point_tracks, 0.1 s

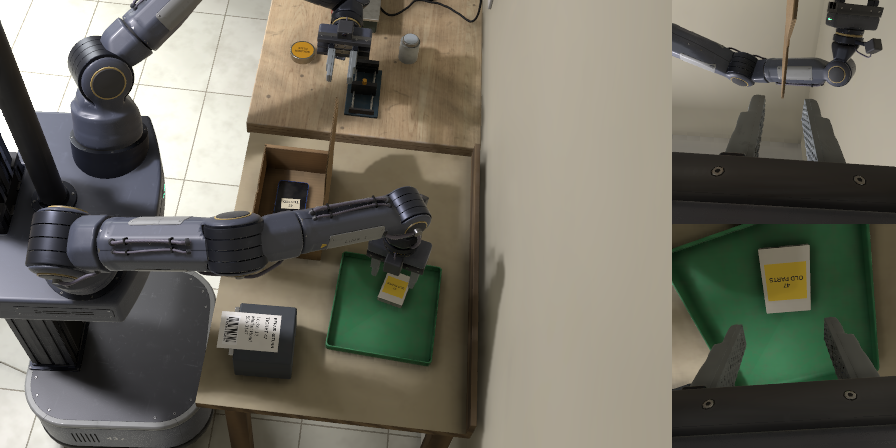R 113 99 1641, -4 54 84, 93 32 -16, 64. L 8 -302 1708, -10 83 -54, 99 11 -1, 30. Base. Camera 1530, 5 -54 -84
0: (399.6, 242.0, 1.540)
1: (372.7, 266.9, 1.648)
2: (413.5, 281.1, 1.635)
10: (344.6, 32.4, 1.773)
11: (351.1, 75.8, 1.708)
12: (326.5, 73.0, 1.708)
base: (0.000, 0.000, 0.000)

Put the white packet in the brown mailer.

0: (401.5, 244.8, 1.569)
1: (374.8, 269.1, 1.676)
2: (415.0, 283.1, 1.663)
10: (344.5, 32.3, 1.773)
11: (351.0, 75.7, 1.708)
12: (326.4, 73.0, 1.708)
